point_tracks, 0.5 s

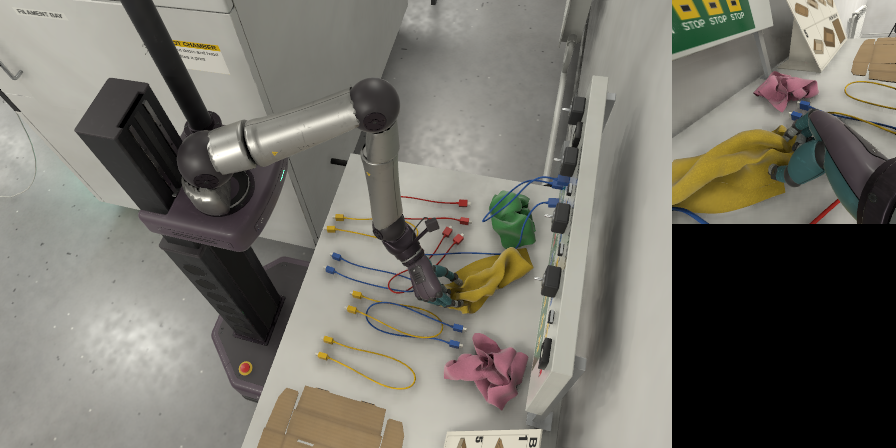R 290 164 1334, 80 34 50, -5 87 -50, 23, tips 17 19 125, 15 71 126, 6 44 74, -10 40 66, -21 39 59. Base. Camera 1276, -14 -50 -85
0: (420.7, 277.6, 1.274)
1: (456.6, 283.7, 1.345)
2: (457.7, 300.6, 1.323)
3: (0.017, 0.019, 0.125)
4: (0.015, 0.071, 0.126)
5: (0.006, 0.044, 0.074)
6: (-0.010, 0.040, 0.066)
7: (-0.021, 0.039, 0.059)
base: (0.000, 0.000, 0.000)

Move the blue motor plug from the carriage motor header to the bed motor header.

0: (436.6, 287.4, 1.246)
1: (471.5, 292.9, 1.318)
2: (473.6, 304.6, 1.303)
3: (0.015, 0.029, 0.125)
4: (0.015, 0.060, 0.125)
5: (0.006, 0.043, 0.074)
6: (-0.010, 0.040, 0.065)
7: (-0.021, 0.040, 0.059)
